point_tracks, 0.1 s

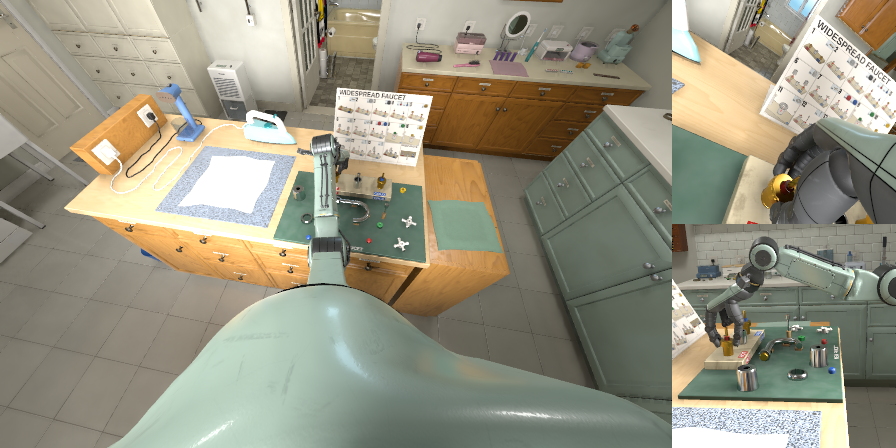R -6 -213 959, -1 56 83, 41 -76 51, 29, tips 14 32 148, 31 79 149, 8 81 150, -14 51 68. Camera 762, 0 -56 -83
0: (333.5, 150.0, 0.859)
1: (331.2, 176.9, 0.946)
2: (335.8, 169.5, 0.971)
3: (0.014, 0.032, 0.148)
4: (0.031, 0.079, 0.149)
5: (0.008, 0.081, 0.150)
6: (-0.014, 0.051, 0.068)

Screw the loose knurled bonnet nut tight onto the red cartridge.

0: (333.7, 149.9, 0.859)
1: (331.2, 175.2, 0.952)
2: (336.5, 171.0, 0.966)
3: (0.025, 0.056, 0.141)
4: (0.029, 0.070, 0.147)
5: (0.007, 0.069, 0.146)
